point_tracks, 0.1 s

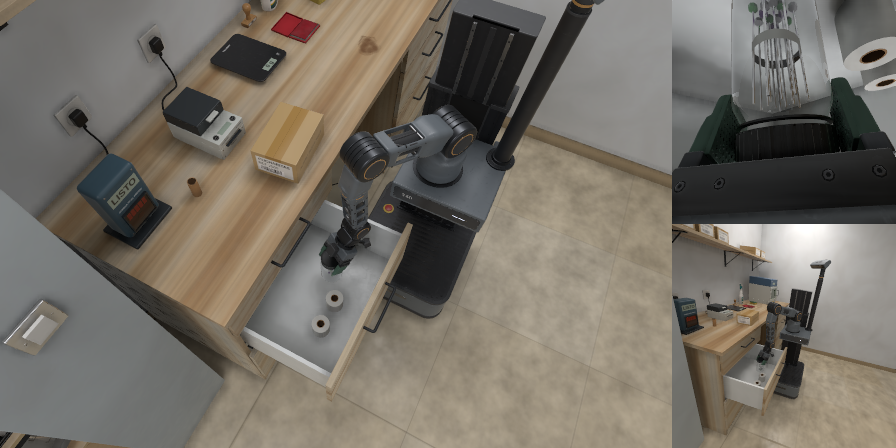R -16 128 1509, -43 66 61, 54 73 -41, 73. Camera 1964, 0 -49 -87
0: (345.8, 238.0, 1.435)
1: (322.9, 250.4, 1.528)
2: (337.7, 271.3, 1.489)

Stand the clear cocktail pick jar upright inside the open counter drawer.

0: (345.4, 240.5, 1.452)
1: (323.2, 253.1, 1.544)
2: (336.9, 272.7, 1.508)
